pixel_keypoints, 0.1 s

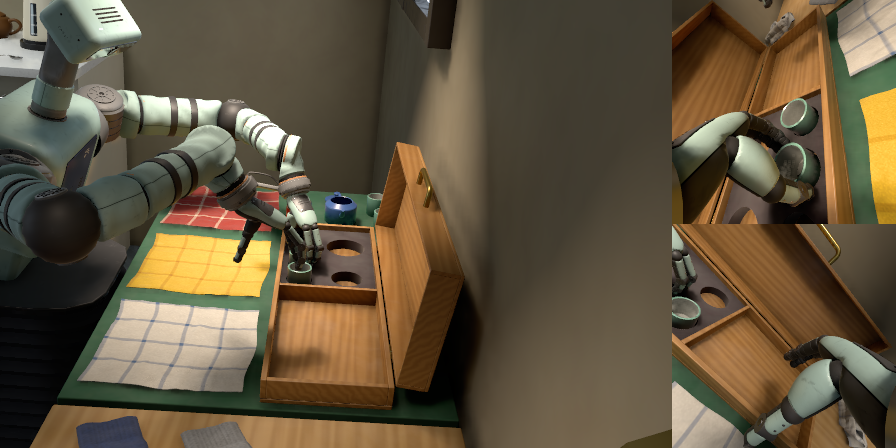R -111 58 1228, -8 91 40, 100 7 4, 81, tips 13 -10 103, 18 89 104, 3 90 105. L -70 57 1482, -8 91 40, -60 -36 72, 50, tips 13 -8 105, 18 -70 105, 3 -70 106. Base. Camera 1483, 8 -91 -40

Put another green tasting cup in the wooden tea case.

L469446495456521494474540497t500500500i500499500m500500500 B500500500
